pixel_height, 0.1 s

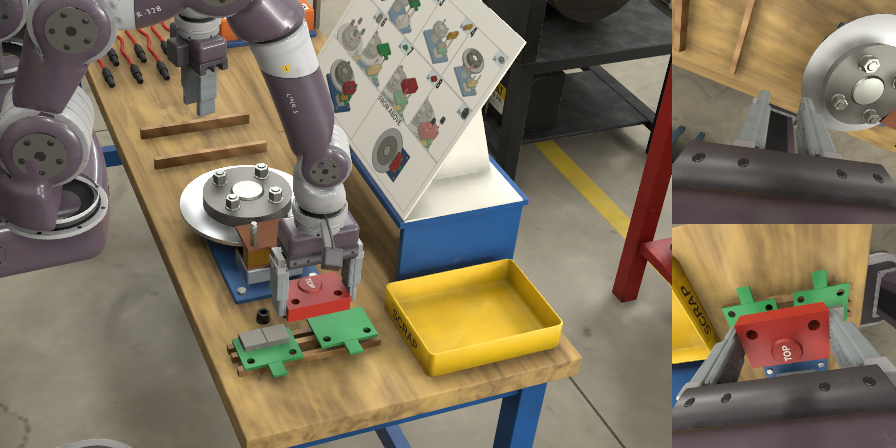R 25 958 1144, 0 100 1, -93 0 -37, 88. L -166 897 1535, 0 100 0, 58 0 -81, 32. Base. Camera 1070, 3 59 81, 100 -6 0

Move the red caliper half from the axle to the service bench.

R325331088499500499490 L198100173 B500500500
